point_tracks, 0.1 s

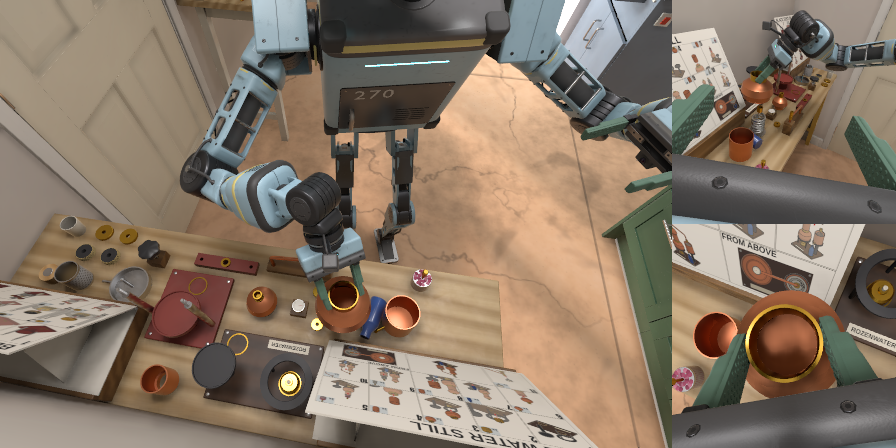R 14 137 679, 25 86 46, -91 37 -20, 58. L 462 -110 592, -96 26 -2, -23 -82 52, 110. Base. Camera 900, -1 -49 -87
0: (326.3, 242.2, 0.624)
1: (360.5, 286.1, 0.687)
2: (323.8, 302.5, 0.671)
10: (679.3, 138.6, 0.594)
11: (587.7, 130.6, 0.626)
12: (637.5, 187.1, 0.558)
base: (0.000, 0.000, 0.000)

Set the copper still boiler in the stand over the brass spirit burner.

0: (299.8, 249.0, 0.617)
1: (332.3, 296.1, 0.676)
2: (298.4, 308.1, 0.665)
10: (679.3, 138.6, 0.594)
11: (587.7, 130.6, 0.626)
12: (637.4, 187.1, 0.559)
